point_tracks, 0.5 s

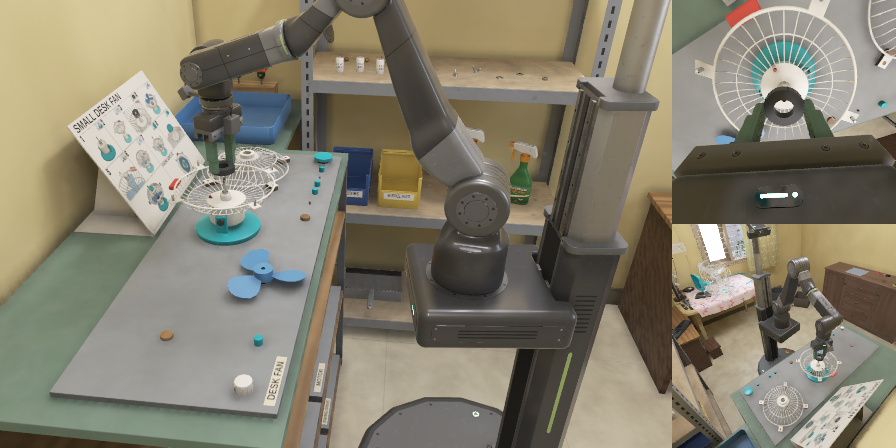R -249 -134 1301, -1 86 51, 45 -45 77, 49. Base. Camera 1578, 1 -86 -51
0: (216.5, 109.3, 1.240)
1: (211.9, 167.7, 1.274)
2: (230.6, 156.0, 1.327)
base: (0.000, 0.000, 0.000)

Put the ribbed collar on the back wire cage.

0: (219.2, 129.9, 1.263)
1: (215.6, 185.8, 1.301)
2: (231.2, 175.4, 1.347)
